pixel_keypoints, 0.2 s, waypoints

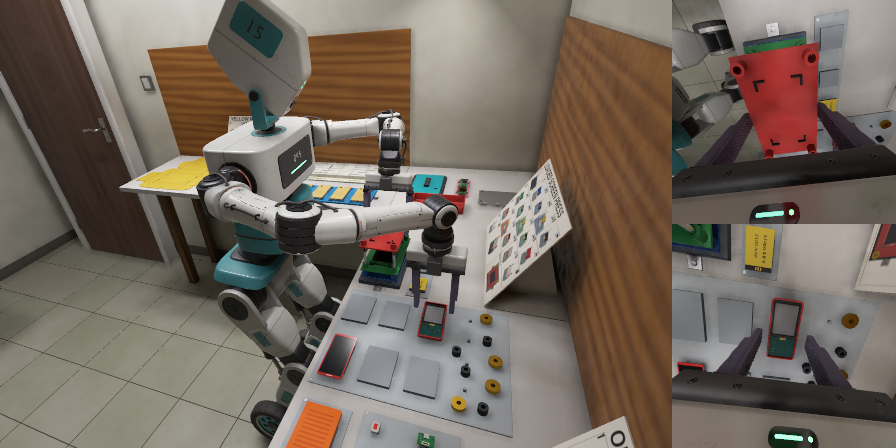R 242 197 909, 9 86 50, 93 10 -35, 73. L 151 13 1106, -1 96 28, 93 11 -35, 109. Base. Camera 1516, -9 -86 -50

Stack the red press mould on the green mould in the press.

R598559500 L551447501568509503531503499 B500500500
